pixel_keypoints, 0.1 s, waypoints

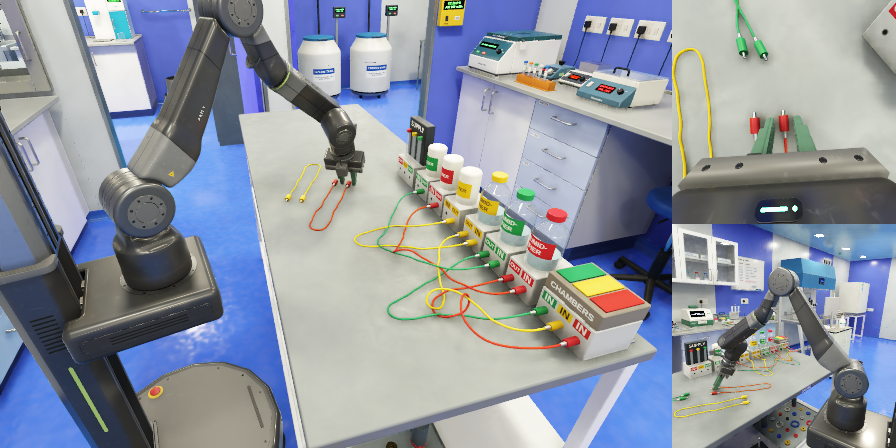R 38 -136 1207, 14 51 85, 96 13 -23, 27. Base. Camera 547, -2 -85 -53

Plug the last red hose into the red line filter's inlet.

R507399502504435502518438502 B500500500
